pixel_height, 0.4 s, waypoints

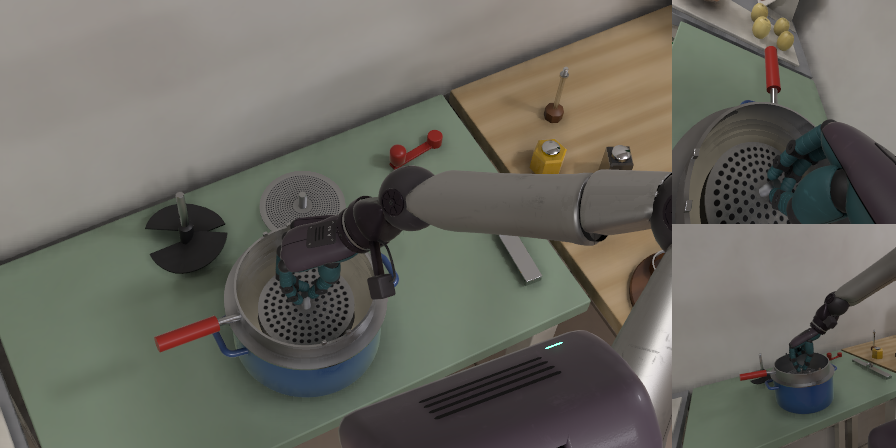R -24 1254 732, -5 100 0, -100 -5 5, 1, tips 14 37 124, 25 56 126, 6 49 125, -10 43 56, -22 42 51. Camera 1364, 1 83 56, 100 -1 0

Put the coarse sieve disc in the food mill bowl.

R304293097501500498499t504511497i497489496m500499500r500500500l500500500
